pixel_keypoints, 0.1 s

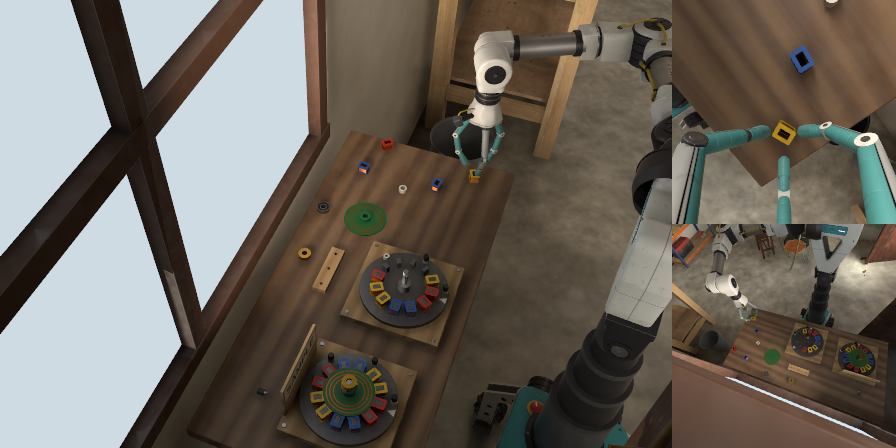R 351 -147 1855, 1 70 71, -1 -71 70, 39, tips 0 -26 199, 22 13 200, -22 13 200. Base. Camera 1386, 0 -64 -77

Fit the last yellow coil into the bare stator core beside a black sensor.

R645356502640426500637399503t500500500i500500500m500500500 B500500500
